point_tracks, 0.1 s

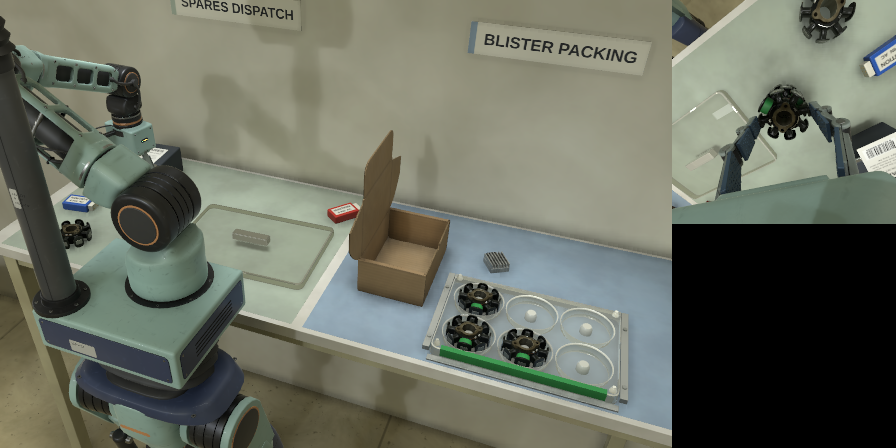R -462 -74 1511, 0 83 55, -82 -32 48, 86. Base. Camera 897, 1 -83 -56
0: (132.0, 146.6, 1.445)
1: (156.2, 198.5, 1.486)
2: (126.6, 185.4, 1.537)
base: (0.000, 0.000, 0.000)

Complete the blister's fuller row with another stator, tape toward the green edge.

0: (130.5, 138.2, 1.434)
1: (153.6, 190.1, 1.477)
2: (126.5, 178.3, 1.524)
